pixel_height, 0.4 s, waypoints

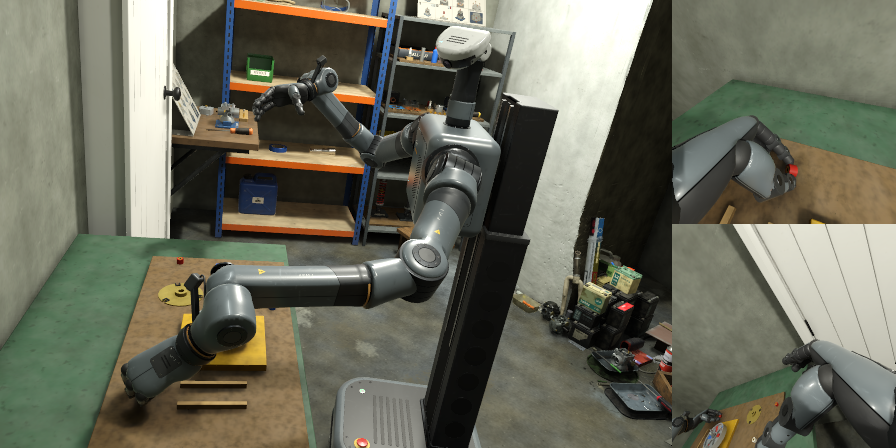R -116 297 1468, -2 38 -92, -100 5 4, 96, tips 17 -13 122, 29 106 124, 6 107 125, -18 107 121. L -236 618 725, -27 81 52, 73 -18 66, 3, tips 15 -31 124, 24 -57 126, 6 -43 69, -13 -41 61. Camera 648, 5 38 92, 99 -13 0

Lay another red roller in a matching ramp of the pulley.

R278109351 L143381026500500499497t502495499i499506498m500500500r500500500
